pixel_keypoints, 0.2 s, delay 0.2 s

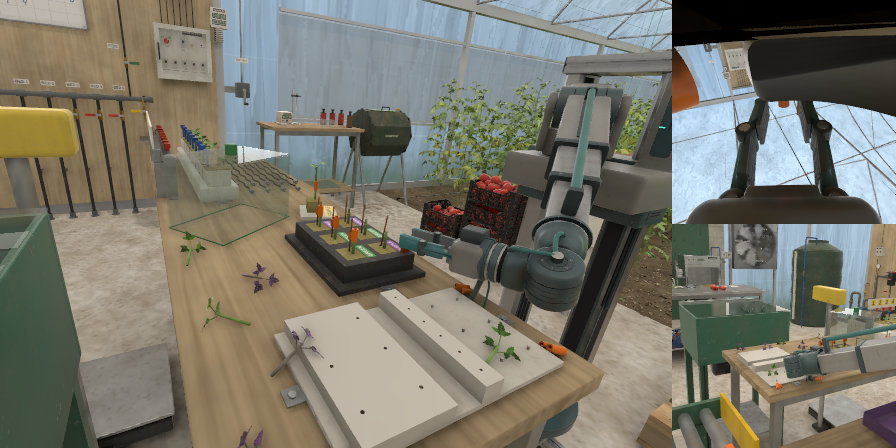R 144 27 640, -74 -23 63, -67 21 -71, 33. Camera 1174, 7 -93 -35

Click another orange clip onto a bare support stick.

R635497485581512501567521501
